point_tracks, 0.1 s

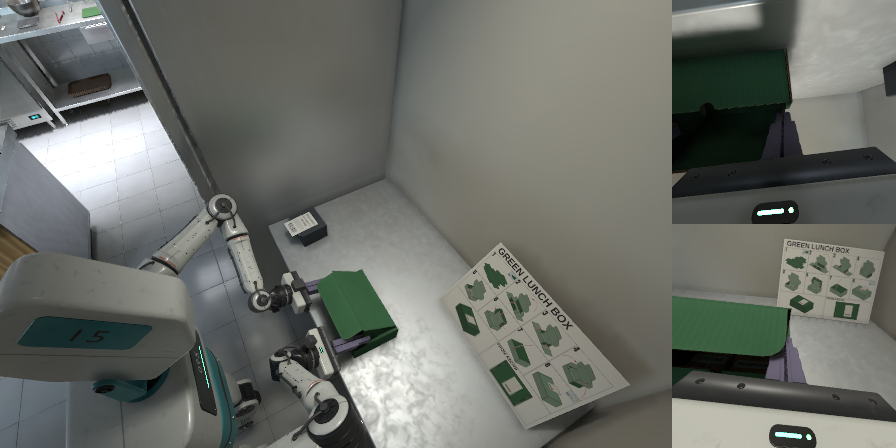R 85 340 956, 87 -12 48, 40 73 -55, 2. L -5 194 1075, 86 -14 50, -46 -66 60, 2. Base. Camera 1066, -4 -62 -78
0: (328.1, 349.1, 0.898)
1: (361.9, 333.6, 0.962)
2: (365.1, 340.2, 0.950)
10: (301.2, 289.4, 1.015)
11: (332.2, 278.2, 1.082)
12: (335.1, 283.2, 1.069)
base: (0.000, 0.000, 0.000)

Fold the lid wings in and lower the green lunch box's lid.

0: (327.6, 349.8, 0.902)
1: (361.5, 334.4, 0.964)
2: (364.5, 340.6, 0.953)
10: (301.2, 290.4, 1.019)
11: (332.4, 279.0, 1.083)
12: (335.1, 283.7, 1.071)
